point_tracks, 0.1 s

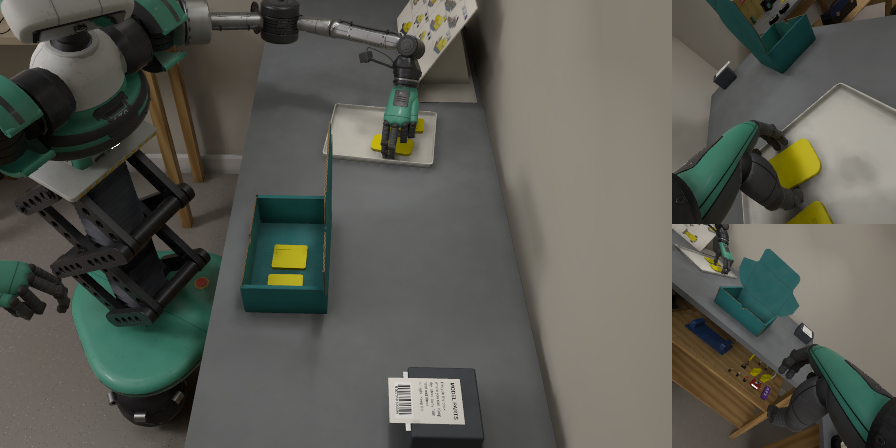R -465 130 980, 26 63 73, 96 -23 -14, 48, tips 15 15 124, 24 78 125, 6 78 125, -10 40 66, -22 39 59. L 133 -195 1477, 1 68 74, 24 -72 65, 67, tips 15 -5 124, 24 -88 126, 6 -87 125, -10 -40 66, -21 -39 60. Base. Camera 973, -1 -68 -73
0: (-8.6, 260.9, 0.892)
1: (22.4, 309.8, 0.985)
2: (61.0, 300.6, 0.975)
3: (0.015, 0.015, 0.124)
4: (0.024, 0.078, 0.125)
5: (0.006, 0.078, 0.125)
6: (-0.010, 0.040, 0.066)
7: (-0.022, 0.039, 0.059)
10: (393.8, 100.0, 1.389)
11: (394.0, 130.0, 1.506)
12: (387.6, 153.1, 1.449)
13: (0.015, -0.005, 0.124)
14: (0.024, -0.088, 0.126)
15: (0.006, -0.087, 0.125)
16: (-0.010, -0.040, 0.066)
17: (-0.021, -0.039, 0.060)
base: (0.000, 0.000, 0.000)

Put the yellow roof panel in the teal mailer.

0: (-7.6, 261.2, 0.892)
1: (23.1, 310.0, 0.985)
2: (61.9, 300.8, 0.976)
7: (-0.021, 0.039, 0.059)
10: (393.8, 101.9, 1.393)
11: (394.0, 131.2, 1.510)
12: (387.4, 154.7, 1.453)
13: (0.015, -0.006, 0.124)
15: (0.006, -0.088, 0.125)
17: (-0.021, -0.039, 0.059)
